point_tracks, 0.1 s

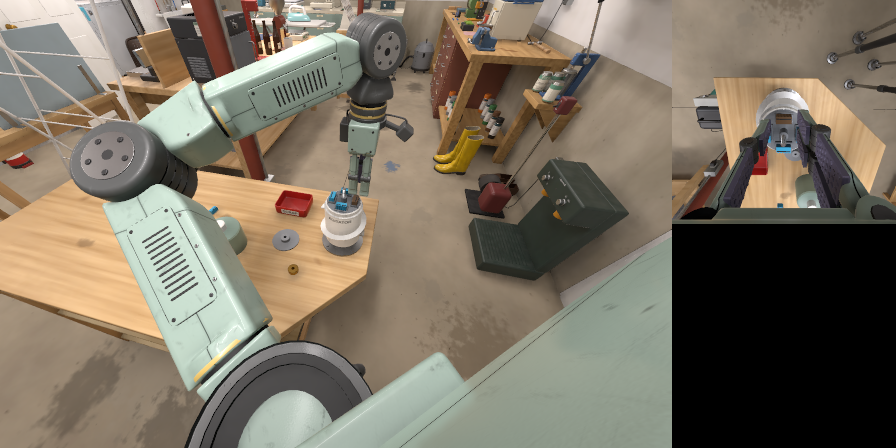R 56 -96 510, 0 66 75, -23 73 -64, 33. Base. Camera 549, 0 -66 -75
0: (364.7, 129.4, 0.420)
1: (361.2, 173.8, 0.527)
2: (357.4, 188.0, 0.493)
base: (0.000, 0.000, 0.000)

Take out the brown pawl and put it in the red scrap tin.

0: (364.4, 129.8, 0.421)
1: (361.2, 173.9, 0.529)
2: (357.3, 188.2, 0.495)
